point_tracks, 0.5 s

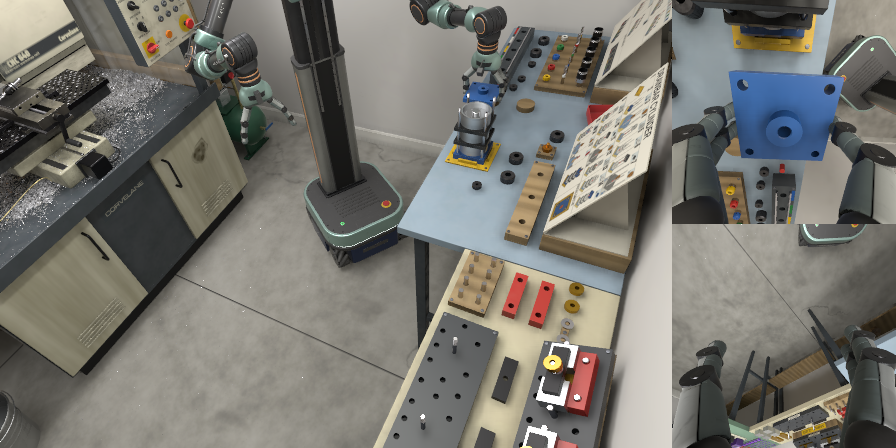R -195 -274 1323, 22 72 66, 89 -42 16, 126, tips 0 -75 146, 12 74 147, -12 74 147. L 479 -428 1490, 15 66 74, -86 -28 42, 93, tips 0 56 146, 12 -55 147, -12 -55 147. Base. Camera 1866, -15 -66 -74
0: (253.4, 90.3, 1.243)
1: (243.9, 137.9, 1.311)
2: (290.4, 118.5, 1.334)
3: (0.000, -0.075, 0.146)
4: (0.012, 0.074, 0.147)
5: (-0.012, 0.074, 0.147)
10: (485.5, 57.3, 1.401)
11: (465.1, 88.7, 1.514)
12: (499.9, 94.1, 1.466)
13: (0.000, 0.056, 0.146)
14: (0.012, -0.055, 0.147)
15: (-0.012, -0.055, 0.147)
base: (0.000, 0.000, 0.000)

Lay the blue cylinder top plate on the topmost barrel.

10: (483.1, 32.1, 1.311)
11: (467.2, 71.5, 1.413)
12: (500.0, 72.5, 1.363)
13: (0.000, 0.017, 0.141)
14: (0.012, -0.024, 0.145)
15: (-0.012, -0.025, 0.145)
